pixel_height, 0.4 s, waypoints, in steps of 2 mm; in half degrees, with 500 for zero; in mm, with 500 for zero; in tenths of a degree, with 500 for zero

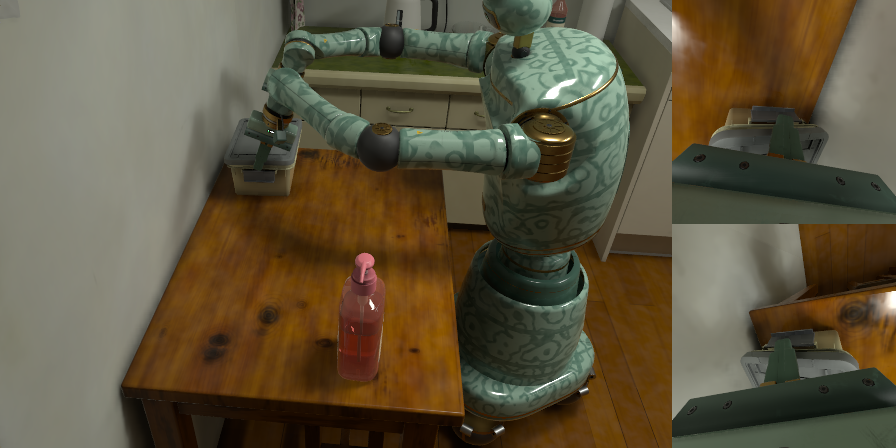R -159 749 1465, -36 93 3, 93 36 -9, 0. L -174 747 1216, -36 93 -1, -93 -36 5, 0. Base. Camera 1618, 1 60 80, 100 -1 0

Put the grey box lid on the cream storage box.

R273112439499499499500 L257162440501502499500 B500500500
